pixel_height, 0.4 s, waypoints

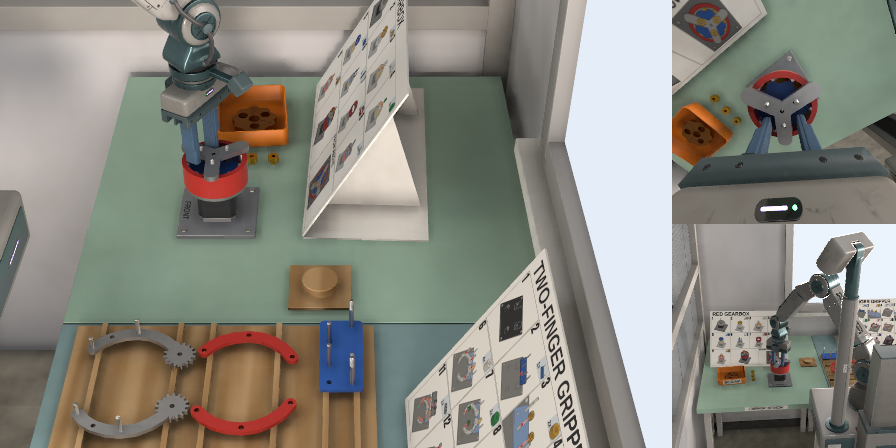R -203 988 1363, 1 100 0, -51 1 -86, 36. Base. Camera 1104, 0 64 77, 100 0 0

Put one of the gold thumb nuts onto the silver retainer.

R201137133500500500500 B500500500
